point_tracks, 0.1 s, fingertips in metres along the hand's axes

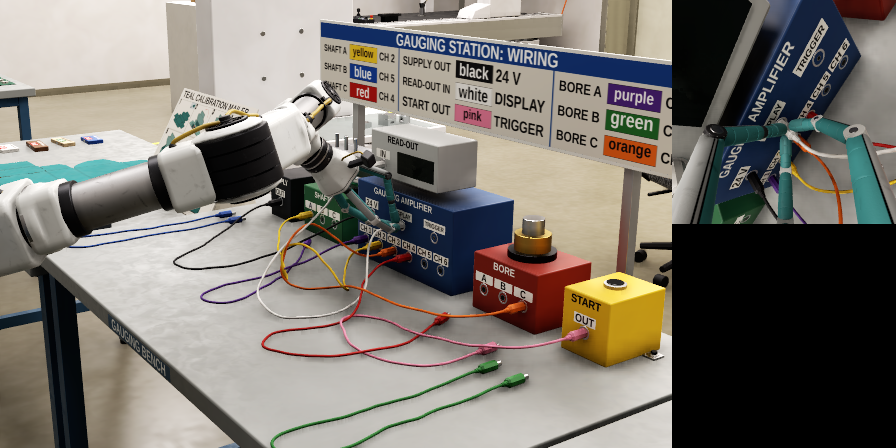R 106 -4 1753, 65 52 56, -56 82 -11, 6, tips 0 -2 196, 10 8 198, -10 8 198. Base. Camera 1447, -1 -96 -28
0: (350.9, 185.0, 1.686)
1: (397.0, 214.8, 1.754)
2: (389.1, 226.4, 1.751)
3 thumb: (0.000, -0.002, 0.196)
4 index: (0.010, 0.008, 0.198)
5 middle: (-0.010, 0.008, 0.198)
base: (0.000, 0.000, 0.000)

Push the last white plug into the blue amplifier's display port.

0: (350.5, 186.3, 1.685)
1: (400.5, 210.1, 1.755)
2: (385.3, 232.9, 1.749)
3 thumb: (0.000, 0.013, 0.187)
4 index: (-0.023, -0.013, 0.181)
5 middle: (0.022, -0.013, 0.181)
